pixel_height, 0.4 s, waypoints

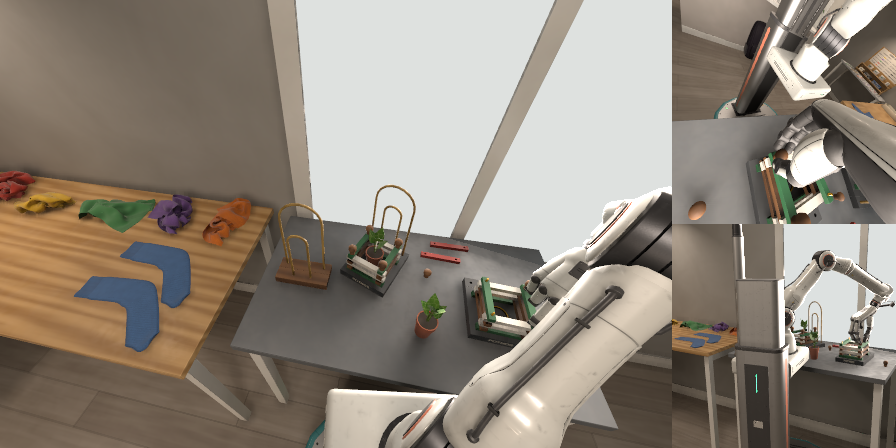R 534 647 312, 0 100 -2, -83 -2 -56, 15, tips 21 50 176, 34 84 178, 9 89 178, -14 60 80, -31 59 72. Base. Camera 792, 0 70 71, 100 0 0

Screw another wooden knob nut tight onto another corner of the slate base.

R546317146502543500485t502518494i499492498m500489496r500500500l501500500 B500500500
